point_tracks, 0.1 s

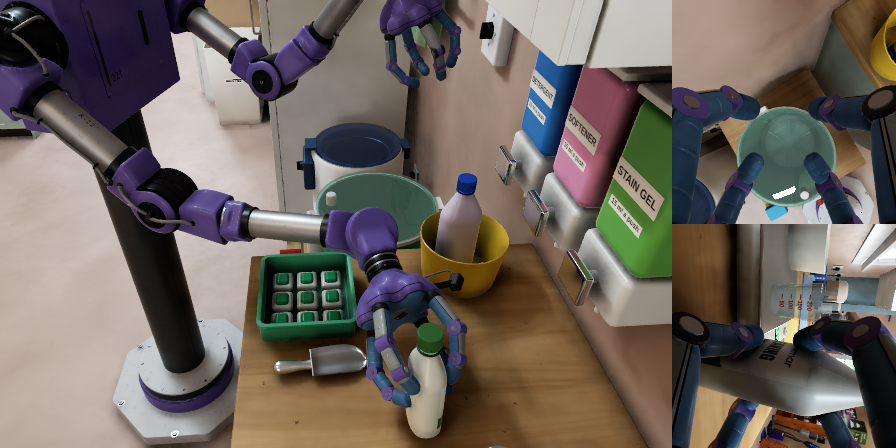R 133 226 712, 29 77 -56, -63 -29 -72, 65, tips 0 -39 177, 30 -5 175, -3 45 177, -43 4 177. L 211 -339 1111, 44 78 44, 22 38 -90, 69, tips 0 45 178, 44 0 178, 0 -44 178, -44 0 178. Camera 1622, -1 -79 -62
0: (398.6, 308.6, 0.779)
1: (443.2, 384.3, 0.742)
2: (413.4, 380.4, 0.681)
3: (0.000, -0.039, 0.177)
4: (0.030, -0.005, 0.175)
5: (-0.003, 0.045, 0.177)
6: (-0.043, 0.004, 0.177)
10: (410.3, 17.3, 1.058)
11: (439.0, 71.7, 1.071)
12: (423.1, 67.5, 1.151)
13: (0.000, 0.045, 0.178)
14: (0.044, 0.000, 0.178)
15: (0.000, -0.044, 0.178)
16: (-0.044, 0.000, 0.178)

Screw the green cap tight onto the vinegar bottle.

0: (392.4, 295.4, 0.780)
1: (439.2, 367.0, 0.742)
2: (416.9, 365.3, 0.689)
3: (0.000, -0.017, 0.166)
4: (0.008, 0.012, 0.163)
5: (0.003, 0.009, 0.160)
6: (-0.009, -0.011, 0.161)
10: (415.8, 15.4, 1.046)
11: (447.0, 68.2, 1.071)
12: (423.4, 68.0, 1.138)
13: (0.000, 0.040, 0.177)
14: (0.035, 0.000, 0.176)
15: (0.000, -0.035, 0.176)
16: (-0.035, 0.000, 0.176)
